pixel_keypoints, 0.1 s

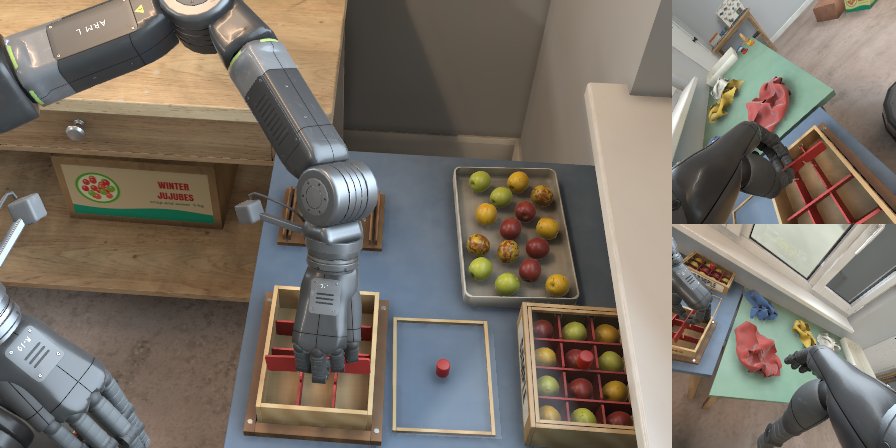R -238 184 854, -1 66 75, 89 34 -29, 96, tips 15 -12 123, 21 106 124, 4 106 125, -13 107 122, -28 104 102. L -23 164 1105, 4 61 79, 16 -79 60, 0, tips 15 -39 123, 21 -55 122, 5 -53 120, -10 -40 66, -21 -39 60. Camera 1034, 0 -66 -76

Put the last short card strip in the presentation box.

R222683500 L474627505481693505478714505t501495498i500501500m500502499r500500500l500500500
